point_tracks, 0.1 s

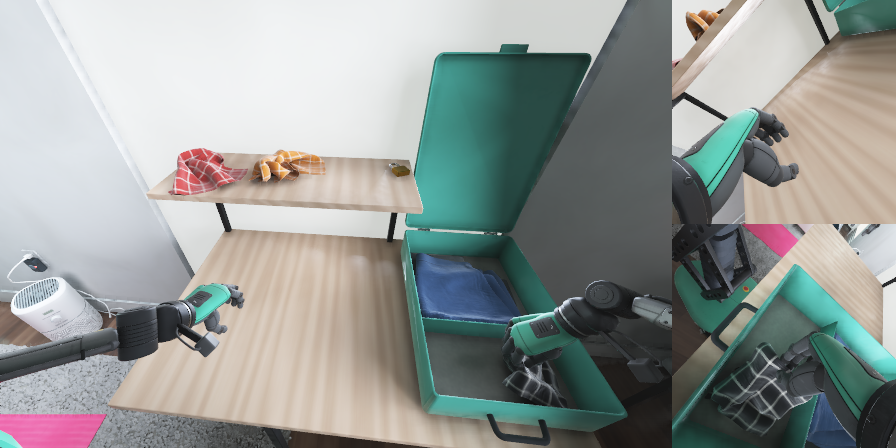R 414 301 552, 25 78 58, -96 13 23, 0, tips 16 46 122, 21 60 125, 4 60 125, -13 54 122, -28 56 109. L -248 215 600, 5 64 77, -31 74 -60, 44, tips 15 -17 124, 21 -77 125, 4 -77 125, -13 -77 122, -28 -79 110. Base. Head 6 37. Camera 673, 0 -78 -63
0: (538.3, 332.9, 0.483)
1: (531.5, 362.0, 0.550)
2: (521.0, 362.1, 0.555)
3: (0.016, 0.046, 0.122)
4: (0.021, 0.060, 0.125)
5: (0.004, 0.060, 0.125)
6: (-0.013, 0.054, 0.122)
7: (-0.028, 0.056, 0.109)
10: (207.4, 292.7, 0.508)
11: (221.6, 328.2, 0.580)
12: (236.8, 301.9, 0.619)
13: (0.015, -0.017, 0.124)
14: (0.021, -0.077, 0.125)
15: (0.004, -0.077, 0.125)
16: (-0.013, -0.077, 0.122)
17: (-0.028, -0.079, 0.110)
base: (0.000, 0.000, 0.000)
head: (0.107, 0.653)

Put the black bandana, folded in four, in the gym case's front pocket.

0: (521.9, 335.7, 0.493)
1: (517.4, 363.8, 0.560)
2: (507.2, 363.9, 0.565)
3: (0.018, 0.065, 0.112)
4: (0.020, 0.044, 0.119)
5: (0.004, 0.052, 0.122)
6: (-0.013, 0.053, 0.122)
7: (-0.028, 0.057, 0.109)
10: (207.3, 292.7, 0.508)
11: (221.5, 328.3, 0.580)
12: (236.8, 301.9, 0.619)
17: (-0.028, -0.080, 0.110)
head: (0.108, 0.655)
